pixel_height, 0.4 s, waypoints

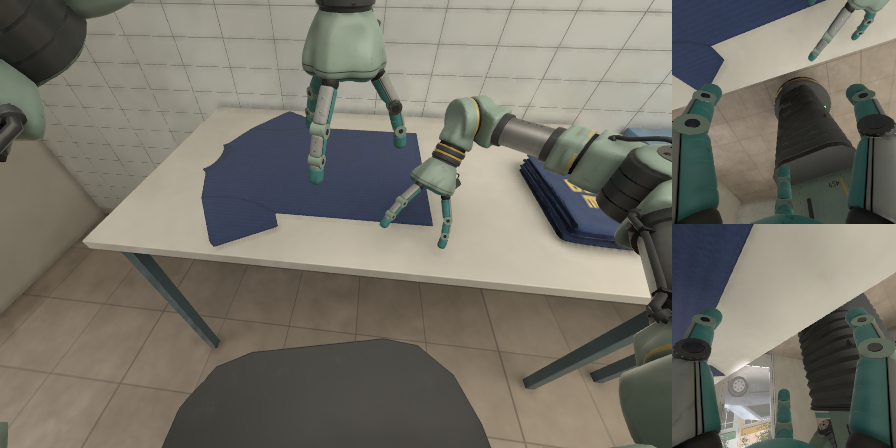R 160 430 415, -40 84 -37, 11 -35 -93, 142, tips 0 -82 147, 71 41 147, -71 41 147. L 9 192 345, 0 100 0, 99 0 10, 142, tips 0 82 147, 71 -41 147, -71 -41 147. Base. Head -6 46. Camera 502, 0 72 69, 100 0 0

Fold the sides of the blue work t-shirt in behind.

R421184113537516453500t500500500i500500500m500500500 L342141310 B500500500
